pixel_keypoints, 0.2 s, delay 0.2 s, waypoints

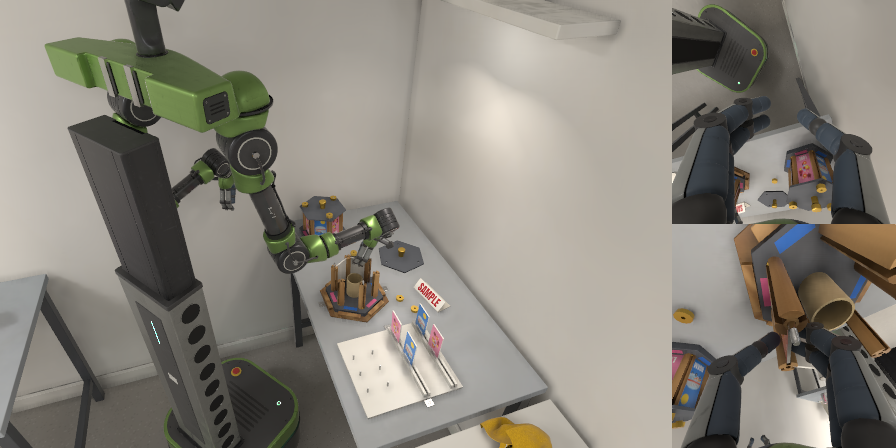R 81 131 1566, -39 78 49, -10 49 -86, 9, tips 0 -13 145, 12 13 147, -12 13 147. L -415 -81 1685, -1 80 60, 11 -60 79, 29, tips 0 24 145, 12 -23 147, -12 -23 147. Base. Camera 2020, 1 -80 -60

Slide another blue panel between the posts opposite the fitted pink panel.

R535513495521545498521554492t500495500i500504500m500503500 L390429500397463500393473500t500499500i500501500m500500500 B500500501
